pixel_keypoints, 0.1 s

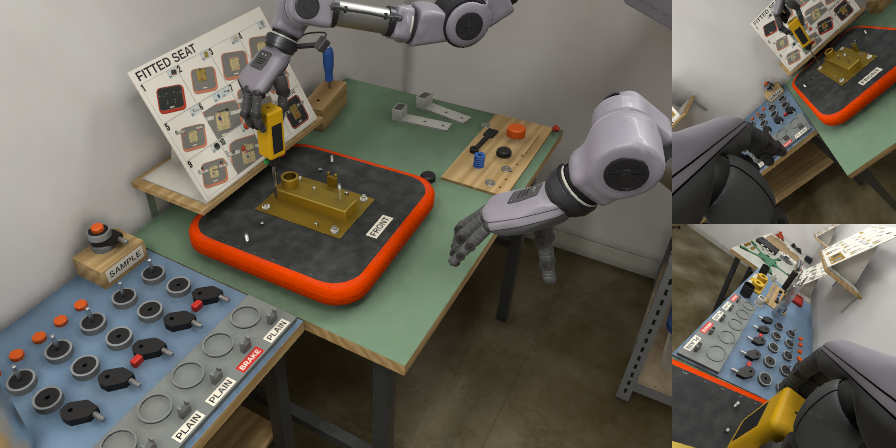R -134 -206 1249, 2 78 63, -69 46 -55, 35, tips 17 19 125, 23 70 125, 5 69 125, -12 43 56, -28 40 50. L 228 50 843, -1 83 56, 87 28 -40, 96, tips 15 12 123, 26 -105 124, 5 -106 125, -16 -106 122, -40 -102 103. Base. Camera 893, -3 -79 -62

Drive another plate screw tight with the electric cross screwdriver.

R439262487451340486438354490t503541485i499480494m500481492r500500500l500500500 L683439500t500500500i500500500m500500500l500500500 B500500500
